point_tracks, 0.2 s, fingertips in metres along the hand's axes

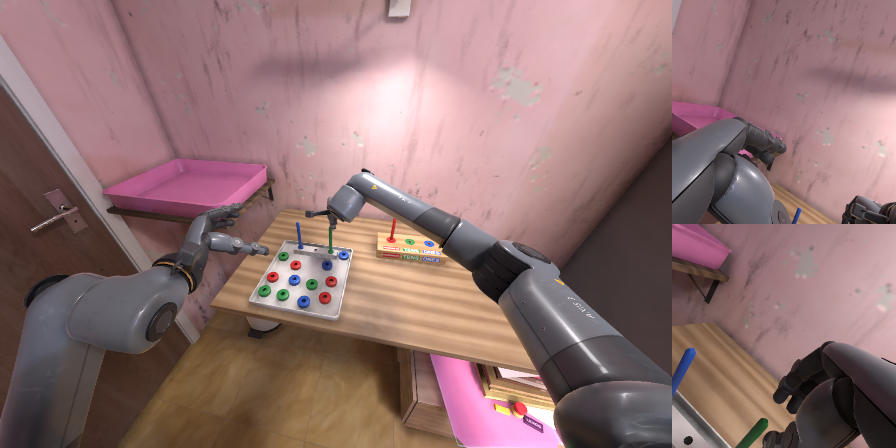R -12 -8 760, -8 62 78, -3 -78 62, 28, tips 17 25 123, 26 69 125, 6 69 125, -13 40 67. L -178 12 451, 59 -6 81, 63 66 -41, 96, tips 17 13 122, 29 -106 124, 6 -107 125, -18 -107 121. Camera 603, 0 -82 -58
0: (334.3, 195.3, 0.667)
1: (331.8, 226.3, 0.745)
2: (331.4, 215.3, 0.775)
3 thumb: (0.017, 0.025, 0.123)
4 index: (0.026, 0.069, 0.125)
5 middle: (0.006, 0.069, 0.125)
6 ring: (-0.013, 0.040, 0.067)
10: (178.0, 234.7, 0.355)
11: (260.8, 249.2, 0.428)
12: (234.0, 210.4, 0.475)
13 thumb: (0.017, 0.013, 0.122)
14 index: (0.029, -0.106, 0.124)
15 middle: (0.006, -0.107, 0.125)
16 ring: (-0.018, -0.107, 0.121)

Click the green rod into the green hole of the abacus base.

0: (331.3, 202.0, 0.680)
1: (329.1, 231.8, 0.759)
2: (328.9, 220.8, 0.788)
4 index: (0.025, 0.070, 0.125)
5 middle: (0.006, 0.070, 0.125)
6 ring: (-0.013, 0.040, 0.066)
10: (177.8, 234.7, 0.355)
11: (260.6, 249.2, 0.428)
12: (233.8, 210.4, 0.476)
